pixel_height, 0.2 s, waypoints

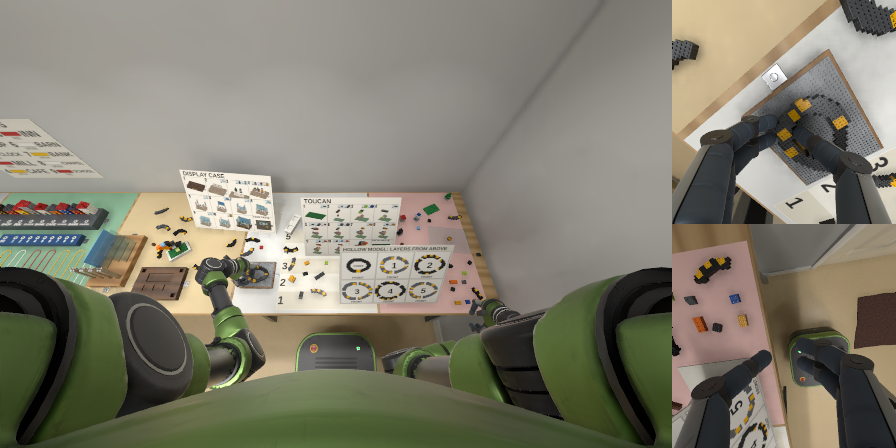R 501 874 123, 0 100 0, -5 0 -100, 26, tips 0 -22 145, 12 21 147, -12 21 147. L -387 968 303, -1 100 -2, 68 2 74, 18, tips 0 19 146, 12 -16 147, -12 -16 147. Base. Head 0 59. Camera 1006, 0 86 51, 100 0 0

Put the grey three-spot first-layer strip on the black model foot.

R473318133500500500499t500500500i500500500m500500500 L247277038500500500504t500502500i500497500m500498500 B500500500
